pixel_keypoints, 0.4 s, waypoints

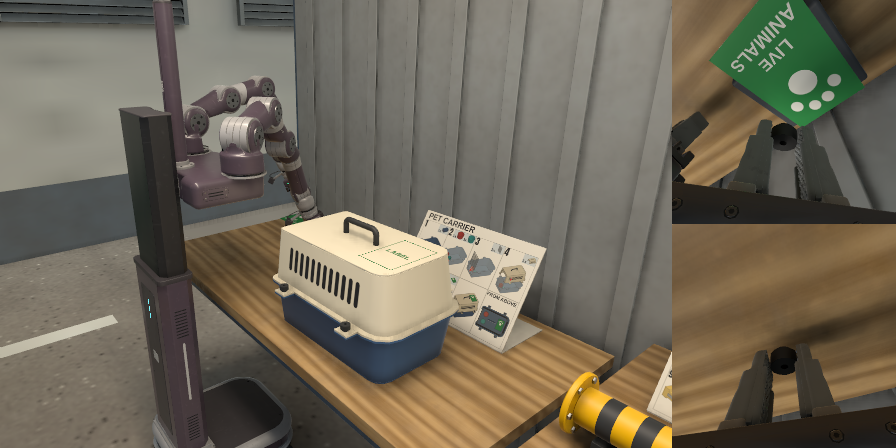R -59 64 2035, 33 82 46, -42 -30 85, 24. L -137 -94 2138, 37 85 36, 26 -47 84, 24. Base. Camera 780, 0 -94 -33

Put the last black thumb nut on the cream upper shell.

R487464458498508450498505447 L455427500467463497465467502 B500500500
